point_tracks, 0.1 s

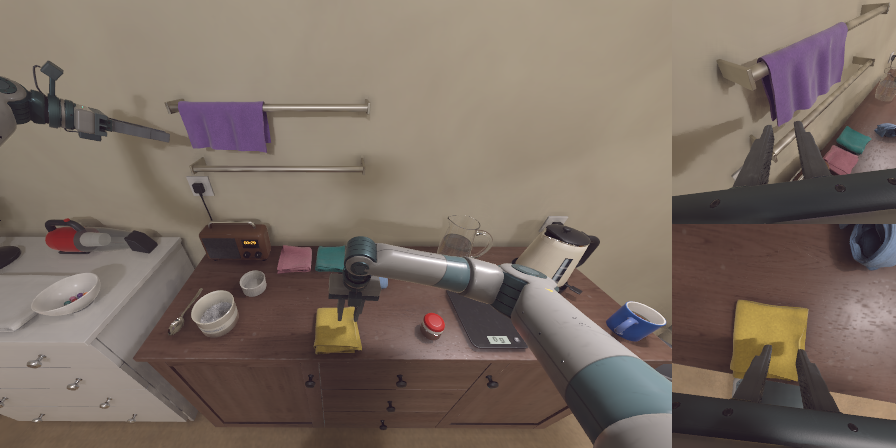R 35 273 667, -8 78 62, 100 6 5, 36. L -500 -253 644, 61 -4 79, 73 39 -55, 30. Base. Head 0 35. Camera 800, 0 -82 -58
0: (352.0, 291.0, 0.592)
1: (337.5, 314.4, 0.665)
2: (356.3, 315.1, 0.668)
10: (101.0, 121.4, 0.549)
11: (163.8, 136.4, 0.630)
12: (158.4, 133.3, 0.658)
base: (0.000, 0.000, 0.000)
head: (0.000, 0.610)

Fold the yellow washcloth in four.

0: (341.7, 296.3, 0.587)
1: (330.8, 316.9, 0.668)
2: (349.6, 317.1, 0.669)
10: (101.0, 121.3, 0.549)
11: (163.8, 136.4, 0.630)
12: (158.4, 133.3, 0.658)
head: (-0.002, 0.610)
